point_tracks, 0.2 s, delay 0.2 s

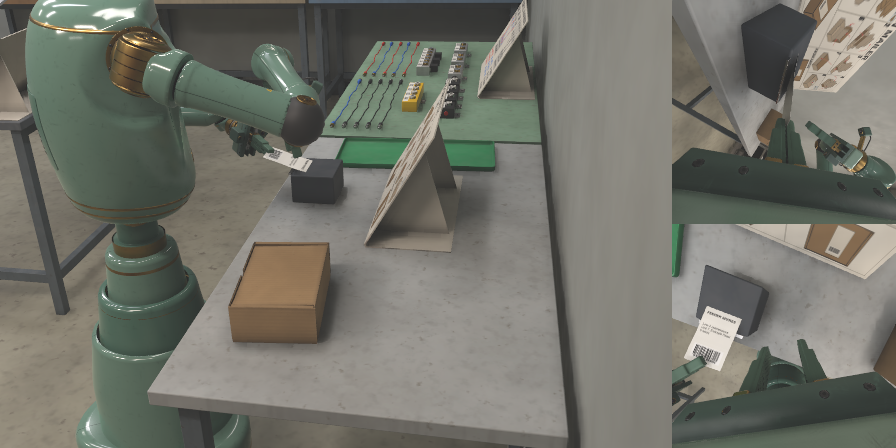R -99 -174 1747, 19 84 51, 38 41 -83, 37. L -172 -186 1922, 62 53 -58, 27 -84 -48, 0. Base. Camera 805, -4 -89 -45
0: (280.8, 100.0, 1.686)
1: (288.4, 143.9, 1.771)
2: (296.5, 152.0, 1.723)
10: (241.5, 128.8, 1.992)
11: (268.3, 146.8, 1.917)
12: (266.5, 153.8, 1.927)
base: (0.000, 0.000, 0.000)

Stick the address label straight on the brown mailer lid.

0: (280.6, 99.9, 1.686)
1: (288.2, 143.8, 1.771)
2: (296.3, 151.9, 1.723)
10: (231.5, 123.1, 1.990)
11: (257.8, 140.8, 1.916)
12: (256.1, 148.0, 1.926)
